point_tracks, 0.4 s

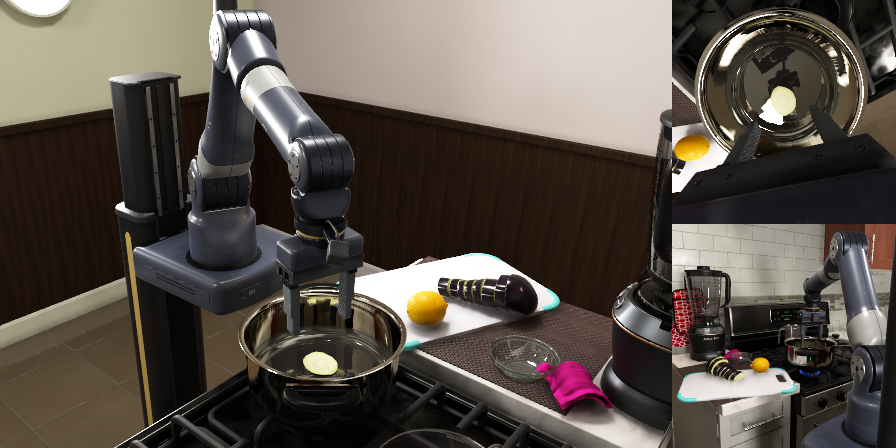R -23 130 865, -2 92 38, -84 19 -50, 73. Camera 579, 2 -92 -38
0: (319.5, 237.1, 0.819)
1: (346.4, 306.7, 0.888)
2: (289.7, 324.4, 0.841)

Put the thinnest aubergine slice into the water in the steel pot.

0: (315.1, 184.8, 0.805)
1: (342.8, 259.6, 0.874)
2: (284.9, 275.1, 0.827)
